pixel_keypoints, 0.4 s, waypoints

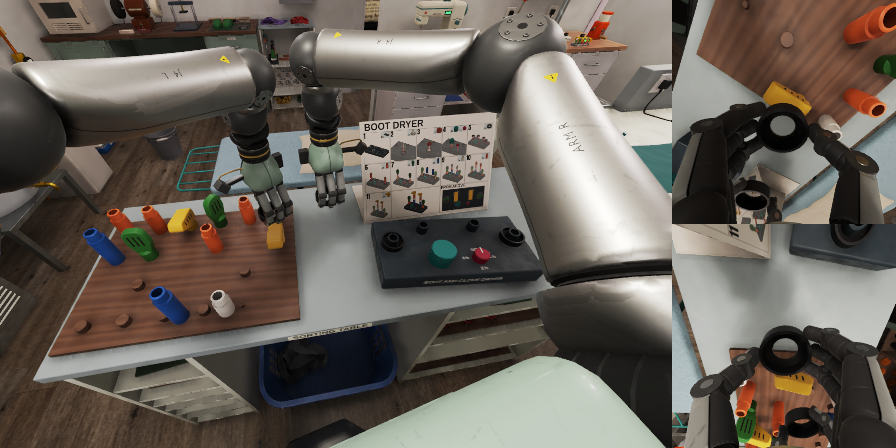R -23 -79 673, 1 68 73, 29 70 -65, 54, tips 0 -35 145, 23 30 146, 0 37 147, -23 29 146. L -158 -35 631, 0 68 73, -65 -55 52, 54, tips 0 35 144, 23 -29 146, 0 -37 147, -23 -30 146. Base. Camera 1476, 0 -68 -73

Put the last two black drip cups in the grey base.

R488390498486442492493463505t500510498i500496499m500488498r500497499 L422413498427467492440487504t500490498i500502499m500511498r500504499 B479394391
